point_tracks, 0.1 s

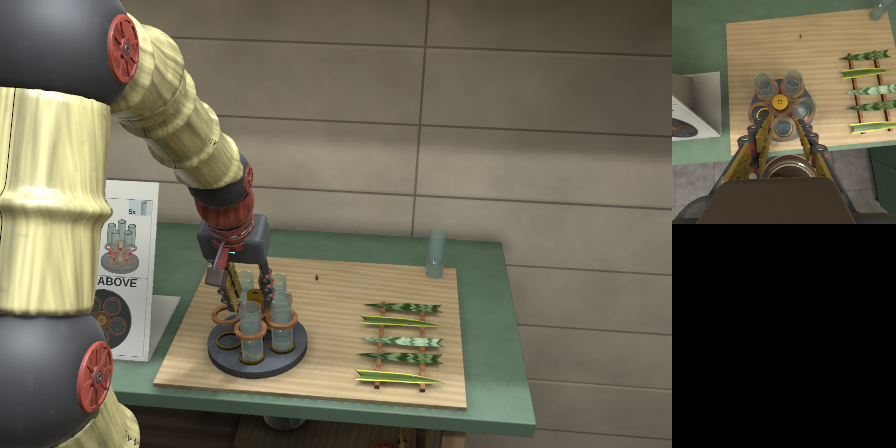R -135 111 1137, 5 62 79, 99 9 -13, 40. Camera 1665, 1 -87 -49
0: (237.1, 248.7, 1.042)
1: (230.3, 292.0, 1.141)
2: (267.6, 295.8, 1.133)

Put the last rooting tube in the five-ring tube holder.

0: (254.7, 228.0, 1.052)
1: (243.6, 272.5, 1.151)
2: (288.5, 277.9, 1.139)
